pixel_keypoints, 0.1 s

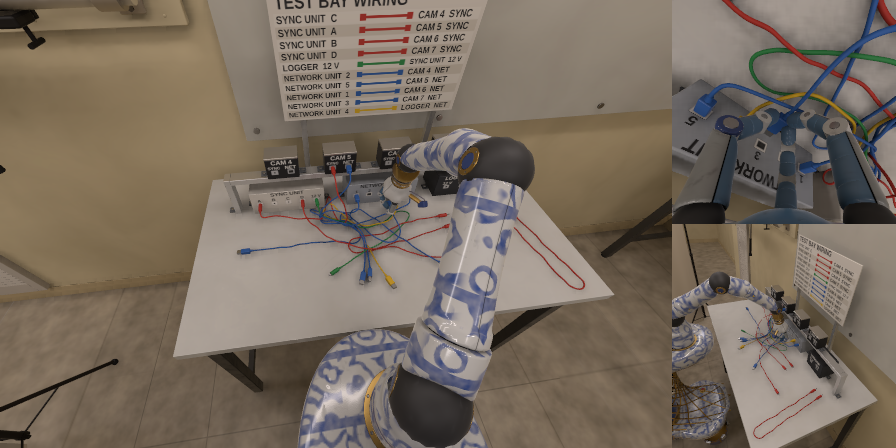R 183 -62 936, -4 43 90, -94 29 -18, 9, tips 0 -15 146, 8 8 143, -5 10 144. Base. Head -8 50. Camera 1524, 0 -64 -77

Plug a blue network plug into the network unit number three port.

R561442503555470501550472504t500516492i489490493m510488492 B500500500
